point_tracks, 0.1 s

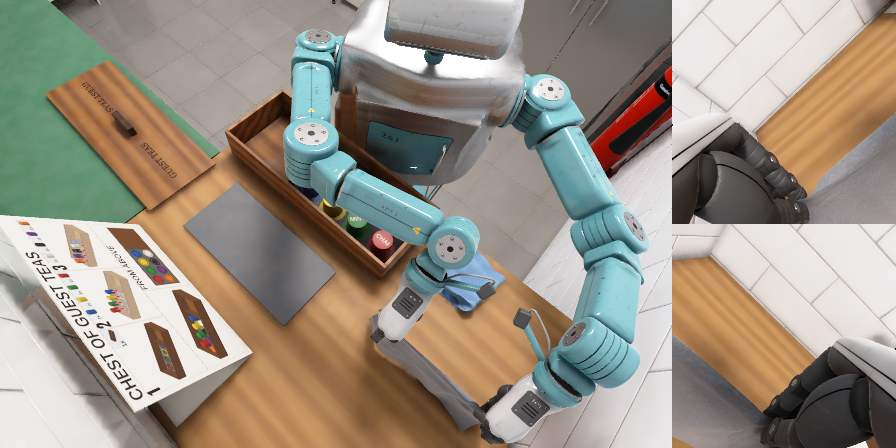R 97 193 684, -9 48 87, -68 61 -41, 0, tips 15 39 125, 22 51 126, 5 50 125. L 244 317 628, -9 48 87, 67 -62 41, 0, tips 16 -37 124, 21 -49 125, 4 -46 125. Base. Camera 844, 3 -43 -90
0: (405.8, 312.0, 0.579)
1: (392.1, 326.2, 0.688)
2: (385.3, 334.2, 0.680)
3: (0.015, 0.039, 0.125)
4: (0.022, 0.051, 0.126)
5: (0.005, 0.050, 0.125)
10: (519.6, 410.6, 0.524)
11: (485.3, 409.4, 0.632)
12: (479.2, 419.4, 0.624)
13: (0.016, -0.037, 0.124)
14: (0.021, -0.049, 0.125)
15: (0.004, -0.046, 0.125)
base: (0.000, 0.000, 0.000)

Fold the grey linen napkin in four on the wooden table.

0: (405.6, 311.4, 0.578)
1: (391.8, 326.1, 0.686)
2: (385.0, 334.3, 0.678)
3: (0.020, 0.081, 0.102)
4: (0.017, 0.022, 0.110)
5: (0.005, 0.036, 0.117)
10: (520.9, 410.1, 0.522)
11: (486.2, 409.4, 0.630)
12: (480.1, 419.4, 0.622)
13: (0.020, -0.077, 0.103)
14: (0.017, -0.022, 0.110)
15: (0.006, -0.033, 0.117)
